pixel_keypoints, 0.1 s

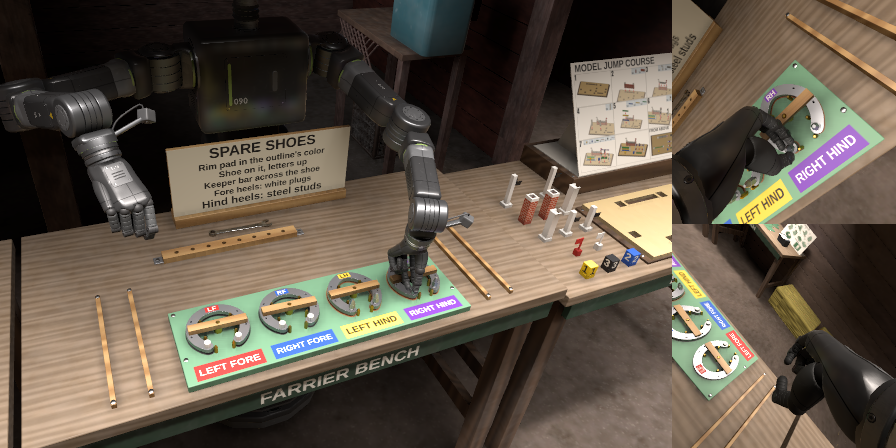R -347 17 988, -7 80 59, 69 46 -55, 10, tips 17 29 106, 17 65 108, 7 43 74, -10 40 66, -22 39 59. L 180 143 1306, 4 96 26, 29 24 -93, 7, tips 15 -35 125, 24 -57 126, 6 -57 125, -10 -43 56, -22 -42 51. Base. Camera 920, 7 -81 -59

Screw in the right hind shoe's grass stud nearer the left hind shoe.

R294426500t500500500i500500500m500500500r500500500l500500500 L575515498579593496572585501t500501500i500498500m500498500r500500500l500500500 B500500500
